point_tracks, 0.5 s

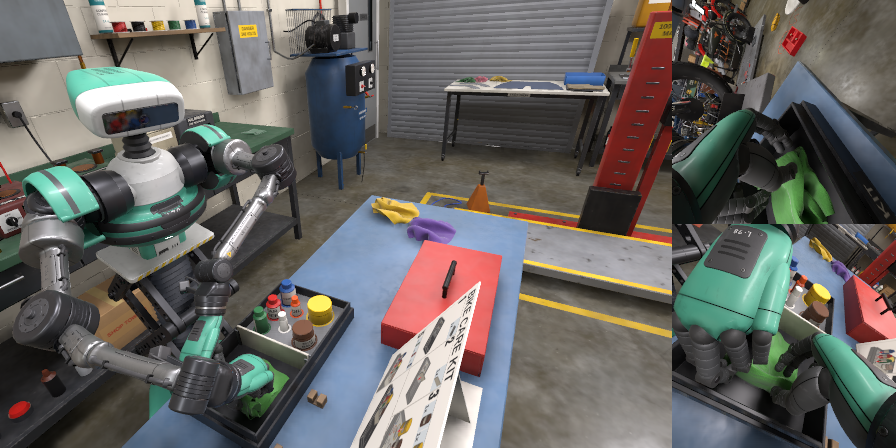R -176 334 686, -7 83 55, 46 -46 76, 20, tips 15 29 124, 24 64 126, 6 64 125, -10 40 66, -22 40 60. L -245 318 716, 34 88 33, 47 -46 75, 21, tips 15 -29 124, 23 -65 125, 6 -65 125, -10 -40 66, -22 -39 59. Base. Camera 663, -5 -87 -49
0: (239.3, 356.4, 0.620)
1: (237.2, 403.9, 0.671)
2: (250.8, 386.8, 0.701)
3: (0.015, 0.029, 0.124)
4: (0.024, 0.064, 0.126)
5: (0.006, 0.064, 0.125)
6: (-0.010, 0.040, 0.066)
7: (-0.022, 0.040, 0.060)
10: (185.9, 333.6, 0.677)
11: (221.3, 371.8, 0.732)
12: (206.7, 387.8, 0.701)
13: (0.015, -0.029, 0.124)
14: (0.023, -0.065, 0.125)
15: (0.006, -0.065, 0.125)
16: (-0.010, -0.040, 0.066)
17: (-0.022, -0.039, 0.059)
base: (0.000, 0.000, 0.000)

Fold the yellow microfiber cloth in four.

0: (235.4, 343.1, 0.603)
1: (233.5, 392.8, 0.654)
2: (247.5, 375.8, 0.684)
4: (0.024, 0.065, 0.126)
7: (-0.021, 0.040, 0.060)
10: (181.2, 315.2, 0.661)
11: (217.8, 355.6, 0.716)
12: (202.8, 371.3, 0.685)
13: (0.015, -0.028, 0.124)
17: (-0.022, -0.039, 0.060)
